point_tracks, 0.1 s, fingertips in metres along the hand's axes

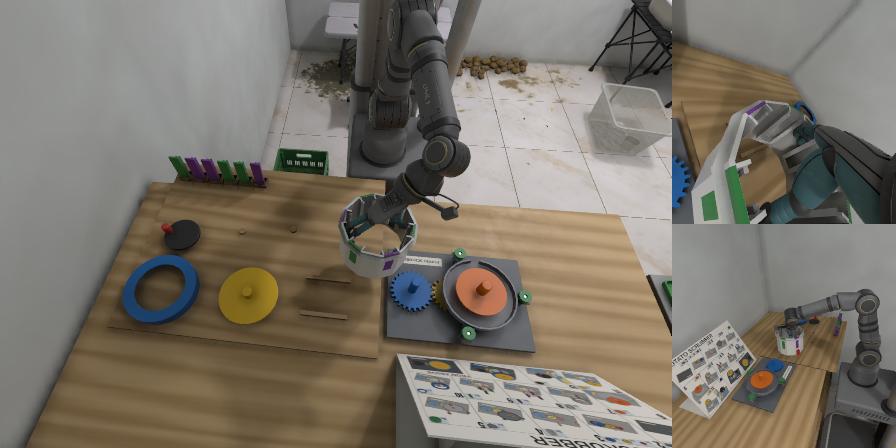R 90 19 713, -1 53 85, -96 23 -16, 81, tips 14 -18 98, 18 108 91, 4 106 95. Base. Camera 1621, 0 -53 -85
0: (385.1, 198.3, 0.612)
1: (399.2, 226.2, 0.721)
2: (355.0, 237.4, 0.705)
3 thumb: (0.014, -0.018, 0.098)
4 index: (0.018, 0.108, 0.091)
5 middle: (0.004, 0.106, 0.095)
base: (0.000, 0.000, 0.000)

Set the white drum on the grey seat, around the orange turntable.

0: (427.3, 206.1, 0.588)
1: (433.0, 230.1, 0.702)
2: (392.5, 249.4, 0.677)
3 thumb: (0.018, -0.049, 0.068)
4 index: (0.018, 0.114, 0.087)
5 middle: (0.001, 0.132, 0.071)
